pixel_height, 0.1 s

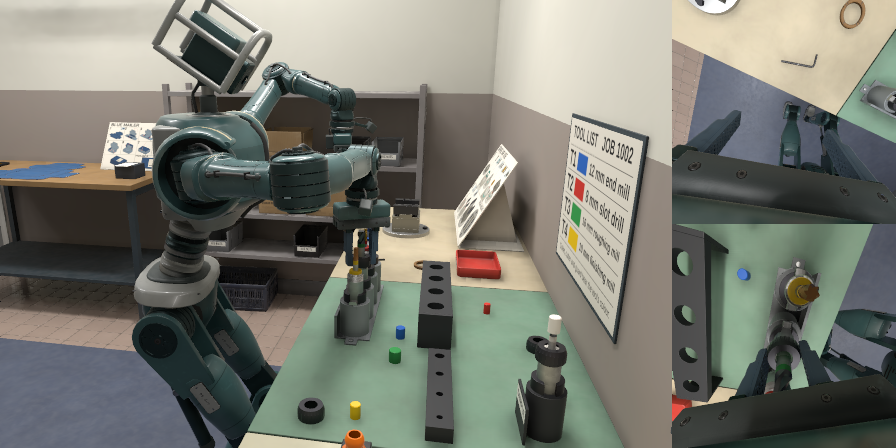R 52 379 1069, -1 100 0, -96 -1 -27, 40. L 17 281 1491, 0 100 0, 3 0 -100, 110. Base. Camera 512, 0 27 96, 100 0 0

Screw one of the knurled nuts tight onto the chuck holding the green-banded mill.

R360258134500507500491 L341175231 B500500500
